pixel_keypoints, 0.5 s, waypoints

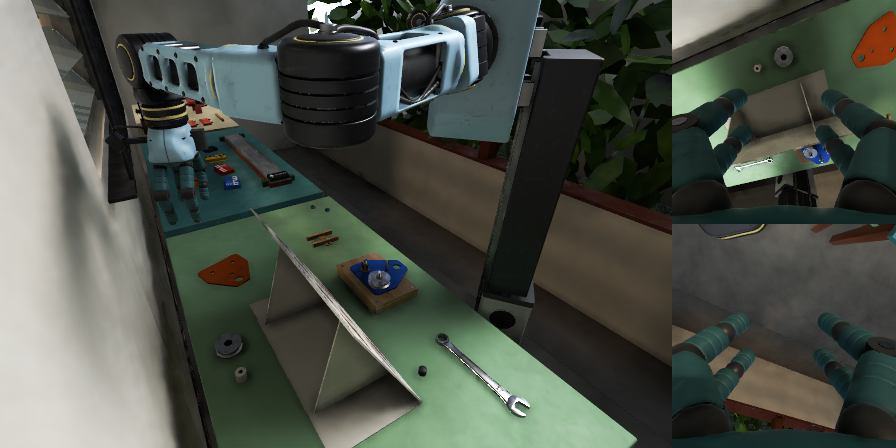R 255 -432 1197, 2 86 51, -84 -26 47, 56, tips 19 -36 130, 19 36 131, -19 36 131, -19 -36 131. L -248 -34 595, 2 86 50, -15 -50 85, 61, tips 19 39 131, 19 -39 131, -19 -39 131, -19 39 131. Base. Camera 620, -2 -86 -50

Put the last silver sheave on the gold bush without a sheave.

R577251501585310499562307503t500500500i500500500m500500500 L366523669382579648376623659t500500500i500500500m500500500r500500500 B500500501
